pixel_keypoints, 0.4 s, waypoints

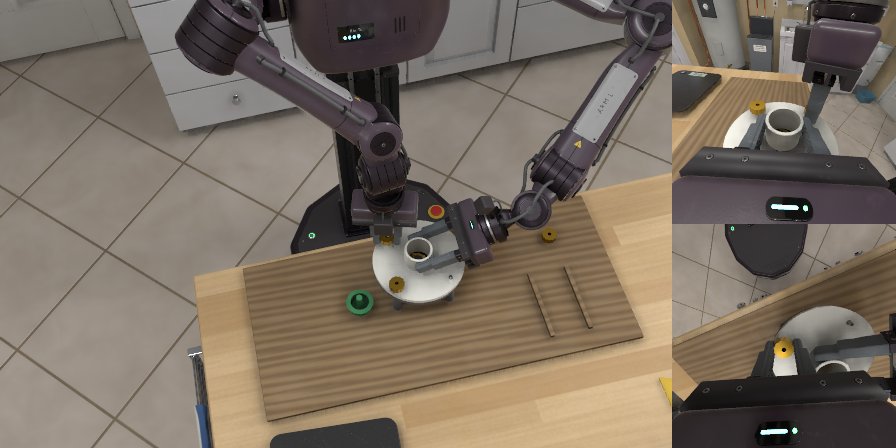R 92 23 1463, 9 52 85, 99 4 -13, 27. L 148 50 1432, -90 36 27, -17 -83 53, 49. Base. Camera 1366, -8 -52 -85

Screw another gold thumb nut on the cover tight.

R547464501545514501554521500 L645505500578519498586562502 B500500500
